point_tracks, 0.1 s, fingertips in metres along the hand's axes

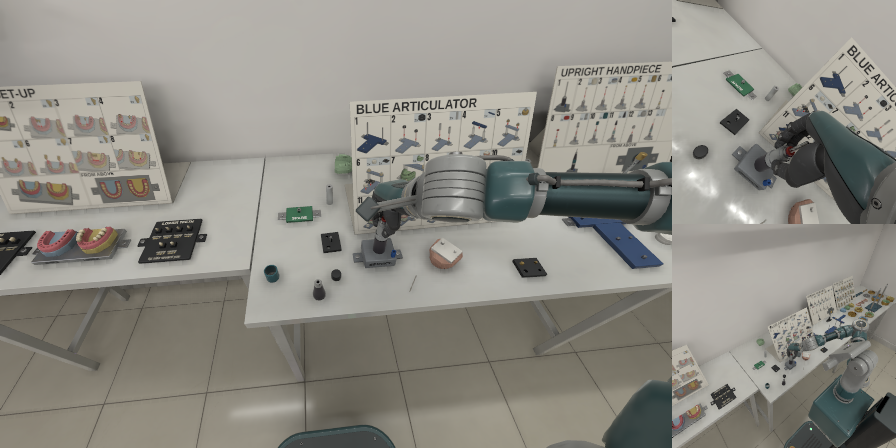R 96 4 537, -2 62 78, -28 -76 59, 15, tips 16 31 124, 24 61 125, 5 63 125, -10 43 56, -22 42 51. Base. Head -6 49. Camera 519, 0 -66 -75
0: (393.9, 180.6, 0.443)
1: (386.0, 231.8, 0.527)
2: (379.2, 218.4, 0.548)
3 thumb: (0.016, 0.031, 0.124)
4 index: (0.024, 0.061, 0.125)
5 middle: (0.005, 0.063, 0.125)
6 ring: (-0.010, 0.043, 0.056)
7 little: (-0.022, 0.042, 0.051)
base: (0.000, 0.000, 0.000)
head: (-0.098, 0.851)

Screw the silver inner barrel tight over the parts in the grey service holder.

0: (391.3, 179.7, 0.444)
1: (382.0, 228.2, 0.532)
2: (382.6, 220.3, 0.544)
3 thumb: (0.019, 0.047, 0.119)
4 index: (0.023, 0.052, 0.122)
5 middle: (0.005, 0.054, 0.121)
7 little: (-0.021, 0.042, 0.050)
